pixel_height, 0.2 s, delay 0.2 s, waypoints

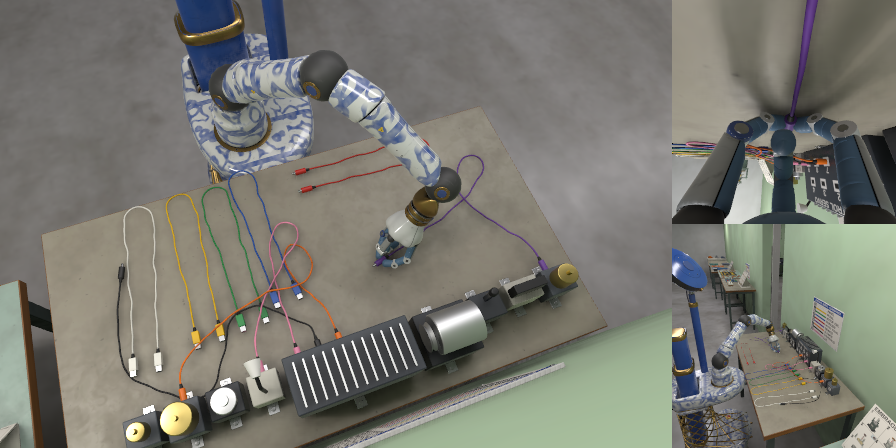R 133 1074 380, -44 83 -34, 19 -28 -94, 13, tips 0 -5 144, 10 15 142, 18 -11 95. Base. Camera 1086, 2 92 40, 100 -2 0

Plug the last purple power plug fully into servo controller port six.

R387249036500500500488t500511494i489481491m500500500 B500500500
